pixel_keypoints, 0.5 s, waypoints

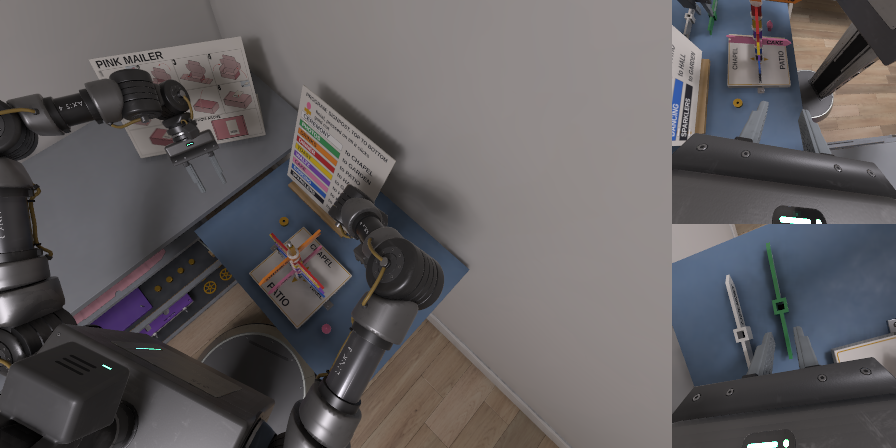R 129 124 925, 24 65 72, -77 58 -26, 28. L -313 -103 810, 33 85 42, -88 44 -20, 44. Base. Camera 961, 2 -38 -92

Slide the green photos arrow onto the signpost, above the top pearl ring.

R535534547547562542535576543 L352370500 B500500500
